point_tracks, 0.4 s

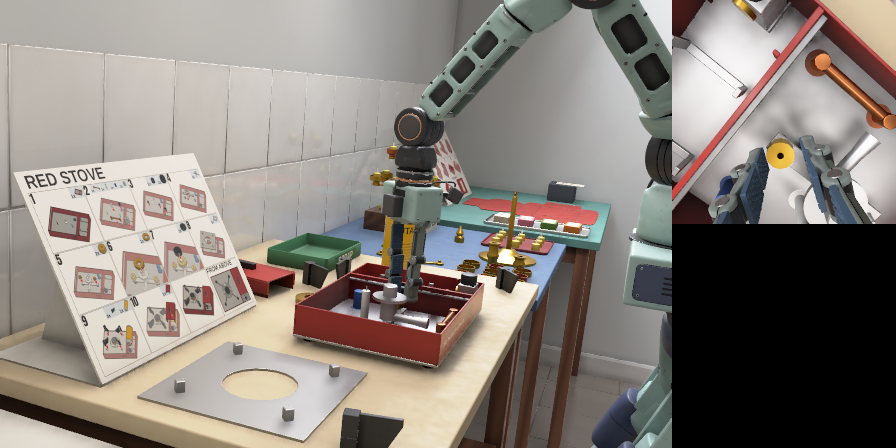R 118 110 1279, -8 98 18, 54 20 -82, 34. Base. Camera 1236, 8 -98 -19
0: (408.7, 218.9, 1.257)
1: (392.5, 281.5, 1.301)
2: (411.4, 289.8, 1.257)
base: (0.000, 0.000, 0.000)

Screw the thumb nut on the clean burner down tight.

0: (408.6, 217.6, 1.256)
1: (386.5, 282.9, 1.279)
2: (417.3, 285.7, 1.277)
